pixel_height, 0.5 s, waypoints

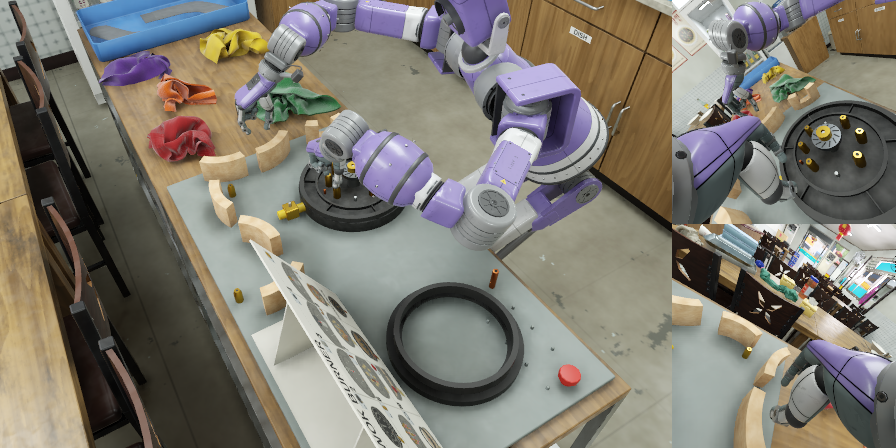R -234 838 1132, 0 100 0, -94 1 -33, 18, tips 15 23 125, 16 70 125, 6 43 74, -10 40 66. L -48 827 927, -1 100 1, 47 2 -88, 18, tips 15 -24 124, 16 -70 125, 6 -44 74, -10 -41 66. Base. Camera 967, -3 73 69, 100 4 0

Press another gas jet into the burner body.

R226170091500545501501t500500500i500499500m500501500r500500500 L294204141499433500499t500500500i500500500m500500500r500500499 B500500500
